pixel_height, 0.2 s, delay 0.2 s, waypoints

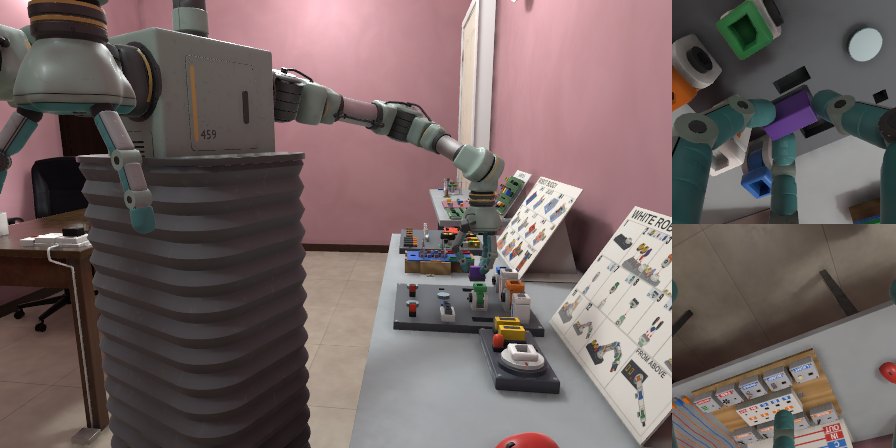R -232 64 428, 0 100 0, 90 0 44, 142, tips 0 -82 147, 71 41 147, -71 41 147. L 341 310 1071, 1 100 0, -99 1 16, 25, tips 0 30 147, 14 -8 147, -13 -8 146. Base. Camera 413, 0 18 98, 100 2 0

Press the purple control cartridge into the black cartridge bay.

R089209349500499500500 L490254152501501501485t500500500i495501498m504501498 B500500500
